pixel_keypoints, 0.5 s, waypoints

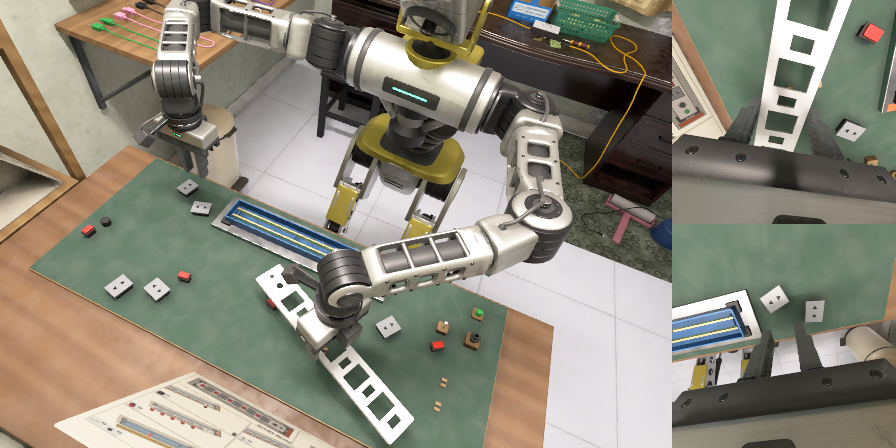R -295 -117 830, -11 61 78, -91 -38 18, 27. L -13 200 676, -11 62 77, 75 -46 48, 55. Base. Camera 728, 11 -62 -78

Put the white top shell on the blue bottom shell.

R349347500 L499563565509612539474618575 B500500500
